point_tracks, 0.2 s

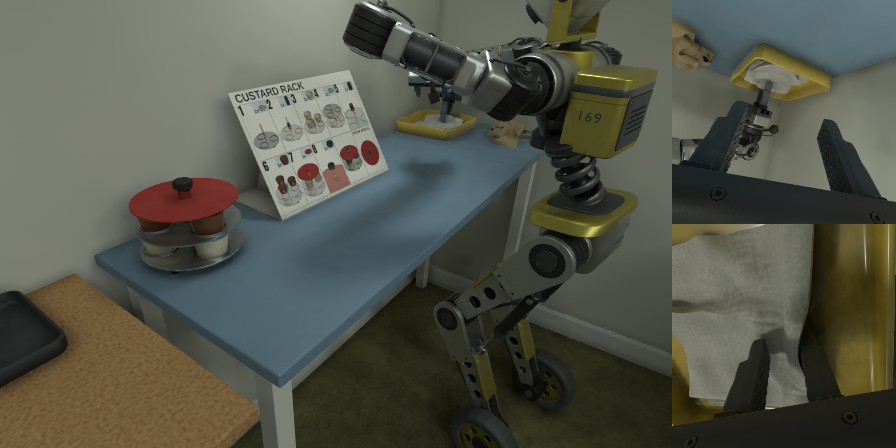R 411 -398 1691, -16 95 26, 60 -12 79, 26. L 267 -369 1253, 22 19 96, -96 -12 25, 59. Base. Camera 463, 0 -89 -46
0: (450.8, 85.0, 1.659)
1: (441.1, 117.3, 1.672)
2: (446.0, 118.2, 1.709)
10: (429.6, 69.0, 1.138)
11: (416.0, 90.7, 1.263)
12: (444.8, 92.1, 1.243)
base: (0.000, 0.000, 0.000)

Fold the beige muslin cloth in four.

0: (450.8, 85.0, 1.659)
1: (441.1, 117.3, 1.672)
2: (446.0, 118.1, 1.709)
